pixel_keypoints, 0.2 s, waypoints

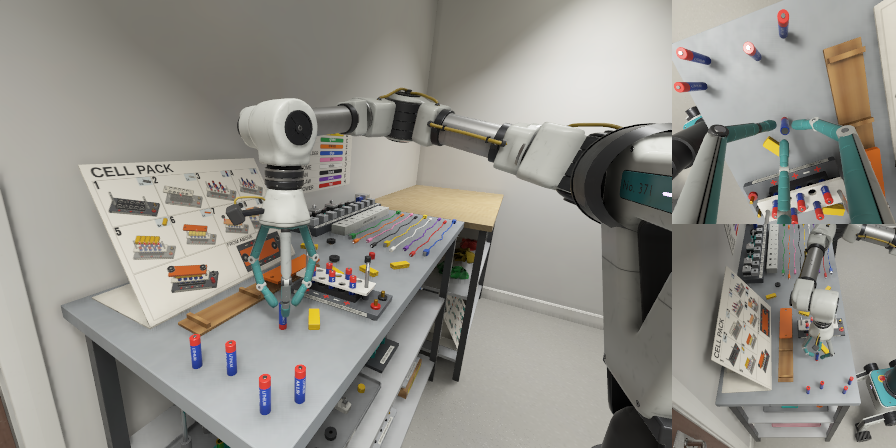R -88 138 519, -4 96 27, -20 -28 94, 28, tips 0 -20 200, 17 10 199, -17 10 199. Base. Camera 325, 5 -96 -27

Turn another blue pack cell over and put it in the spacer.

R446519498447627503446607494i500501500m500500499 B500501500
